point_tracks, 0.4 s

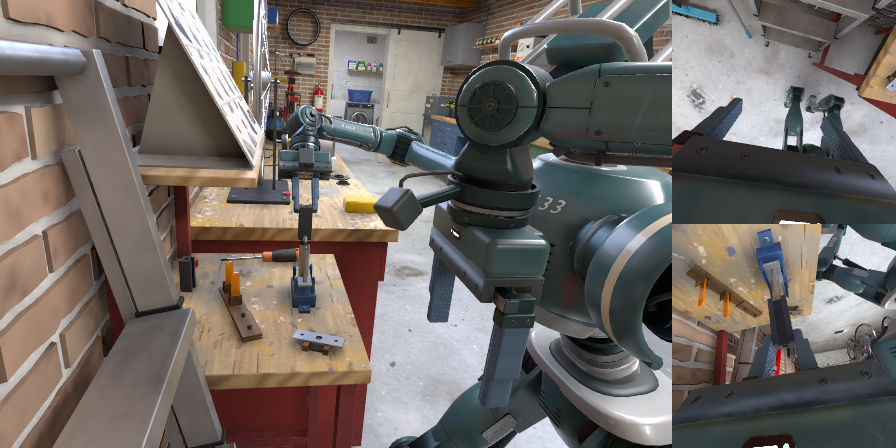R -63 -37 888, 4 93 -36, 99 2 15, 27. L 114 109 383, -6 95 32, -13 -32 94, 110. Base. Camera 444, 6 -95 -32
0: (303.9, 155.1, 0.931)
1: (293.5, 205.1, 0.885)
2: (315.8, 205.6, 0.892)
10: (485.1, 217.2, 0.345)
11: (436.1, 307.0, 0.444)
12: (496.9, 394.0, 0.322)
base: (0.000, 0.000, 0.000)

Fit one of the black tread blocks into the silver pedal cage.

0: (303.5, 157.4, 0.933)
1: (293.7, 207.4, 0.886)
2: (315.1, 207.9, 0.893)
10: (485.2, 217.3, 0.345)
11: (436.1, 307.1, 0.444)
12: (496.9, 394.2, 0.322)
